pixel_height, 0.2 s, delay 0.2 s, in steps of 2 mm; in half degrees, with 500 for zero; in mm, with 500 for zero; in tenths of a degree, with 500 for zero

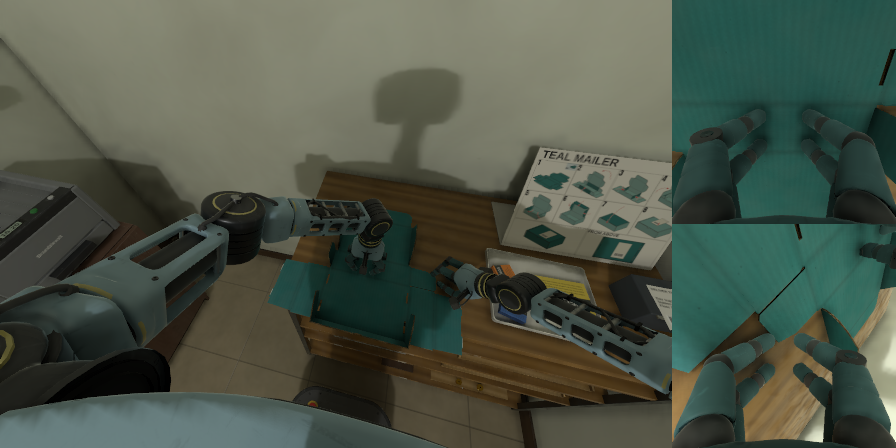R 302 661 325, -32 77 55, -53 -63 57, 18, tips 19 -17 131, 19 18 131, -19 18 131, -19 -18 131. L 85 668 364, 0 100 1, -97 0 26, 36, tips 19 26 131, 19 -26 130, -19 -27 131, -19 27 131. Base. Camera 1546, 0 79 61, 100 0 0

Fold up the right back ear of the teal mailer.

R438273442500500500502t500498501i500500500m500501500r500500501 L363266433499500499497t500497500i500500500m500501500r500498500 B500500500
